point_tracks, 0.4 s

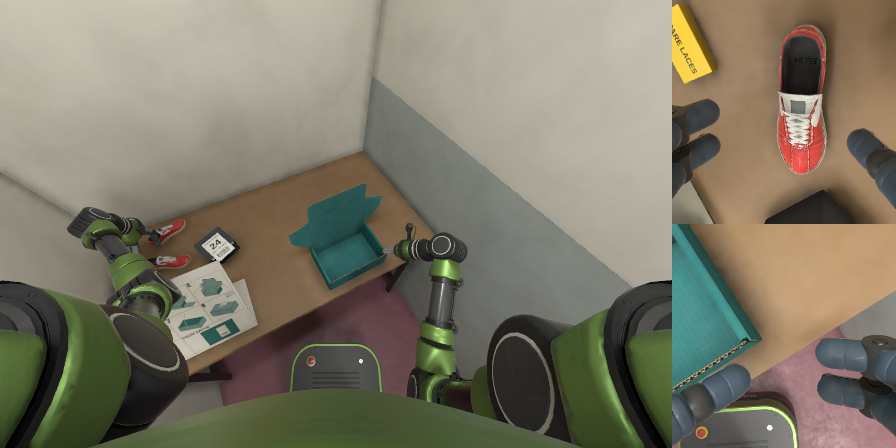R 228 97 828, 2 14 99, 100 -2 -1, 35, tips 0 -27 129, 12 25 131, -12 25 131. L -695 107 861, 1 70 71, -6 -71 70, 77, tips 0 48 146, 12 -46 147, -12 -47 147. Base. Head 0 57. Camera 892, 0 -54 -84
0: (408.3, 249.1, 0.709)
1: (390.6, 250.1, 0.828)
2: (405.9, 249.9, 0.827)
3: (0.000, -0.027, 0.129)
4: (0.012, 0.025, 0.131)
5: (-0.012, 0.025, 0.131)
10: (128.9, 229.7, 0.775)
11: (156.2, 241.6, 0.895)
12: (143.0, 262.2, 0.826)
13: (0.000, 0.048, 0.146)
14: (0.012, -0.046, 0.147)
15: (-0.012, -0.047, 0.147)
base: (0.000, 0.000, 0.000)
head: (0.000, 0.996)

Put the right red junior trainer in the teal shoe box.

0: (408.3, 249.1, 0.709)
1: (390.5, 250.1, 0.828)
2: (406.0, 249.9, 0.827)
10: (140.2, 235.8, 0.813)
11: (163.7, 247.8, 0.928)
12: (155.3, 264.9, 0.870)
13: (0.000, 0.040, 0.146)
14: (0.012, -0.038, 0.147)
15: (-0.012, -0.039, 0.147)
